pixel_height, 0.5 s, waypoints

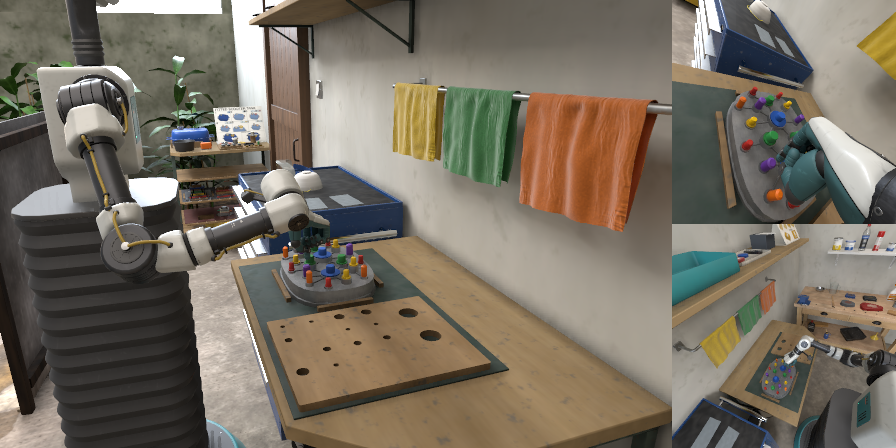R -77 433 1100, 3 100 6, 44 -7 90, 0, tips 21 44 80, 17 52 126, 6 44 75, -10 40 66, -22 39 60. Base. Camera 535, -1 31 95, 100 2 0

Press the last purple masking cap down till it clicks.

R299235167t500500500i500496499m500500500r500500500l500500500 B500500500
